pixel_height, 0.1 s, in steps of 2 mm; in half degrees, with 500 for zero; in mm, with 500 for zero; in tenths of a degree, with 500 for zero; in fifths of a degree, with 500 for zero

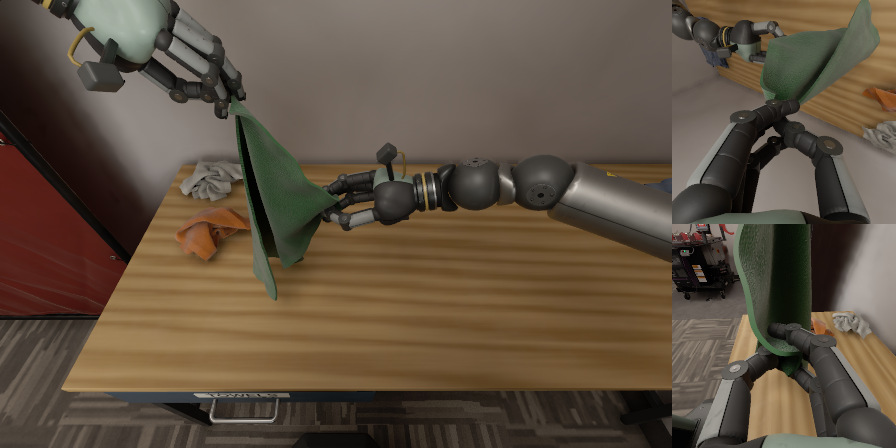R -16 360 353, -96 28 8, 6 -9 99, 1, tips 0 -6 145, 23 -8 142, 0 13 149, -23 -7 142. L -142 176 371, 58 76 28, -81 57 12, 0, tips 0 -3 140, 23 7 142, 0 -14 151, -23 9 141. Base. Head 0 49. Camera 1443, 0 75 66, 100 0 0

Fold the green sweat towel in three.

R335196548502502495499t500519489i500499499m500479491r500500500 L227091633493488495500t500491495i500500499m500523490r500500500 B500500500 E500501
